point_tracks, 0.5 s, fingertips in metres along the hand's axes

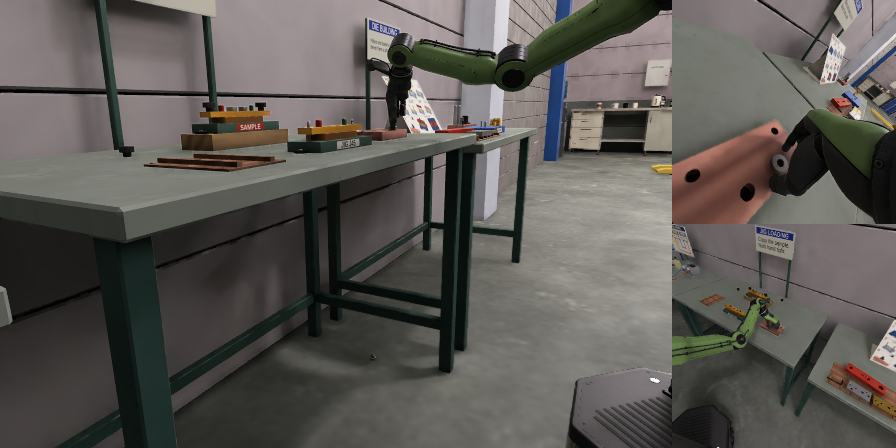R 167 -291 1353, 1 97 25, 8 -25 97, 26, tips 15 19 124, 15 76 126, 7 43 74, -10 40 66. Base. Camera 944, -2 -97 -24
0: (392.7, 81.2, 1.323)
1: (392.1, 124.2, 1.331)
2: (391.4, 123.6, 1.375)
3 thumb: (0.015, 0.019, 0.124)
4 index: (0.015, 0.076, 0.126)
5 middle: (0.007, 0.043, 0.074)
6 ring: (-0.010, 0.040, 0.066)
base: (0.000, 0.000, 0.000)

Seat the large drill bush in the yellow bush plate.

0: (391.8, 83.5, 1.323)
1: (391.8, 126.4, 1.330)
2: (391.1, 126.0, 1.372)
3 thumb: (0.016, 0.018, 0.125)
4 index: (0.016, 0.070, 0.125)
base: (0.000, 0.000, 0.001)
